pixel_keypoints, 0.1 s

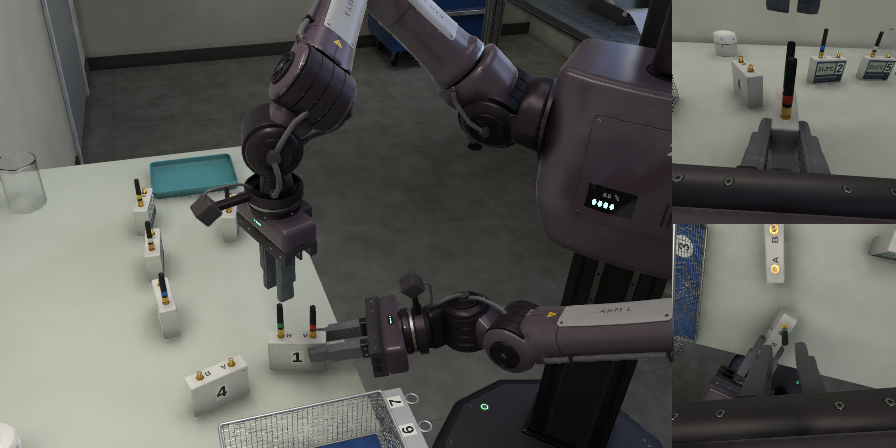R -75 79 856, -1 83 56, -60 -45 66, 22. L -26 168 918, -98 17 10, -1 -56 83, 25. Camera 692, 1 -83 -56

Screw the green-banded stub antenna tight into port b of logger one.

R439483506457604513428591498 L565658500481671489481687511
